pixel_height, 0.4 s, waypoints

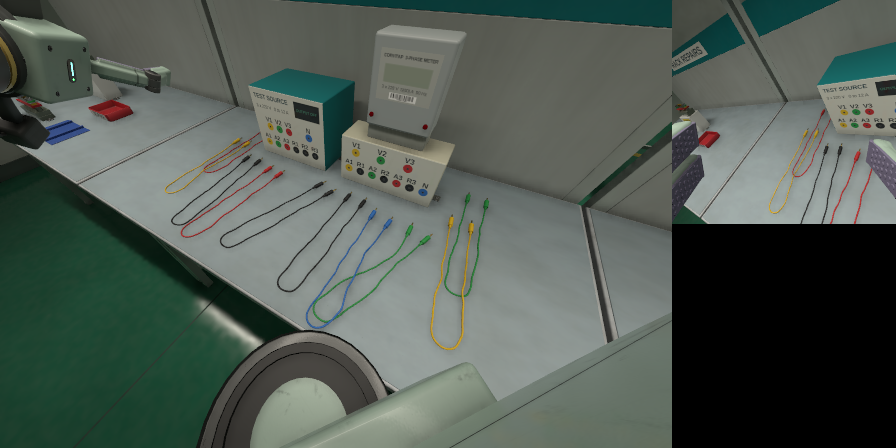R -288 70 345, -15 22 96, 89 45 3, 120. Base. Head -20 50. Camera 483, 0 76 65, 100 0 0

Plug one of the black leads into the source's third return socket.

R134095366480493457501
